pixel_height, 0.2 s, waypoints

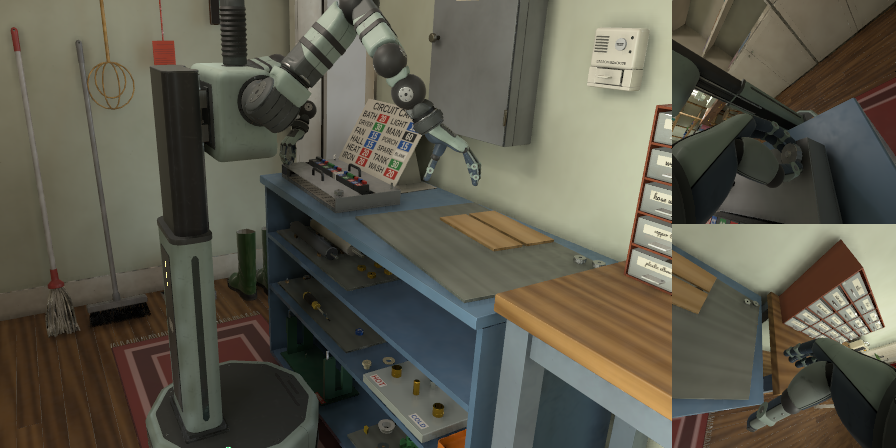R 246 317 1191, 0 100 0, 98 0 -22, 81, tips 13 -10 103, 18 89 104, 3 90 105, -11 90 102. L -167 500 2096, 1 100 -2, 57 1 82, 20, tips 11 -23 104, 21 -55 105, 5 -55 105, -8 -36 47. Base. Camera 566, 0 33 94, 100 -1 0

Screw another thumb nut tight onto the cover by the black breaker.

R450178248500500500500 L288160066500547500485t501479493i498511496m500511496r500500500 B500500500
